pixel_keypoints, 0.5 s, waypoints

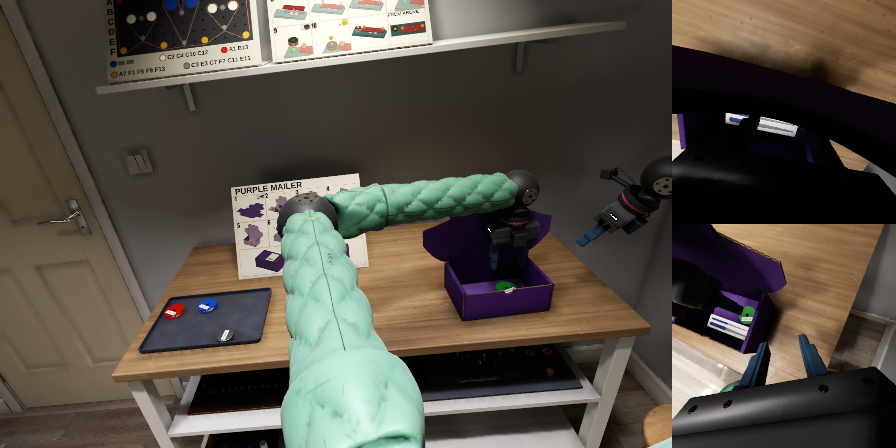R 606 33 899, -25 60 76, 82 -29 49, 40. L 442 99 966, 11 86 50, 99 -13 0, 63. Base. Camera 675, -11 -88 -45

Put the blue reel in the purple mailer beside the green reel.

R791473501742525501756513501 L622491480635548481603555481 B500500500
